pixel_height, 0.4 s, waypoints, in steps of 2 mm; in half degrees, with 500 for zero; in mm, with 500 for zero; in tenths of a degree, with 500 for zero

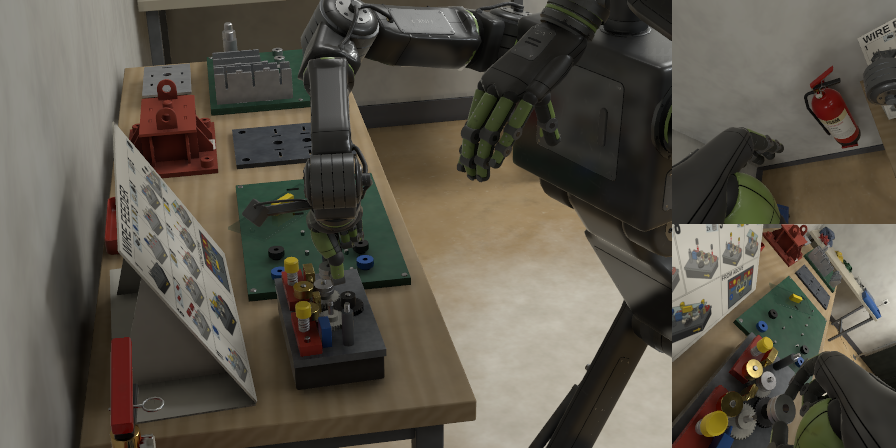R -33 770 1288, 14 99 3, -18 0 98, 13, tips 17 27 106, 17 66 108, 7 45 63, -10 43 56, -22 41 51. L 170 488 1065, 0 100 0, 85 0 53, 96, tips 15 12 123, 21 -106 124, 4 -106 125, -13 -107 122, -28 -104 102. Base. Camera 1766, -2 47 88, 100 4 0

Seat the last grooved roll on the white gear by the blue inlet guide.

R332295481499500501487t500505498i501494498m500500500r500500500l500500500 L510148639 B500500500
